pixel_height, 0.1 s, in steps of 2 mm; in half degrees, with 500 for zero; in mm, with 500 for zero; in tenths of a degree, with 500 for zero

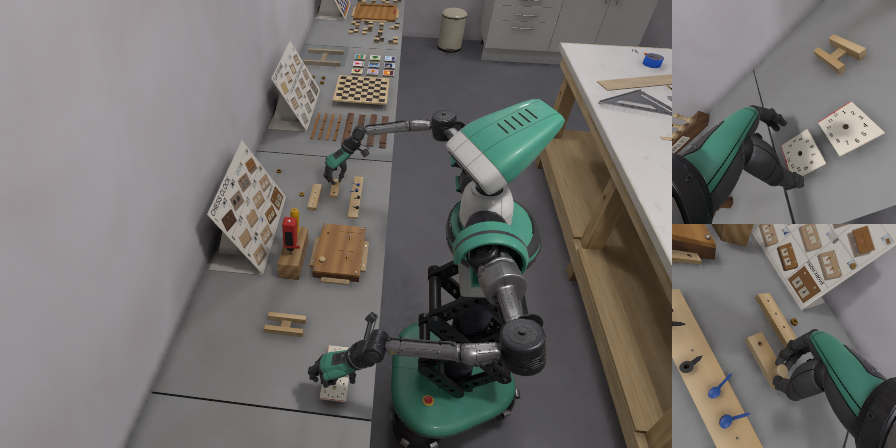R 7 1252 1619, 1 100 2, -92 1 -39, 14, tips 15 33 124, 24 61 125, 6 61 125, -10 41 58, -22 41 53. L 1 1211 695, 0 100 0, 99 0 -13, 84, tips 15 3 125, 24 -96 125, 6 -96 125, -10 -40 66, -21 -39 60. Base. Camera 2155, 0 68 73, 100 -1 0

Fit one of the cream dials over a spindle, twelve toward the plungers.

R335177456500500500486t502513496i499493498m500493497r500501498l500500499 L333377472500500500499t500500500i500500500m500500500r500499499l500500500 B500500500
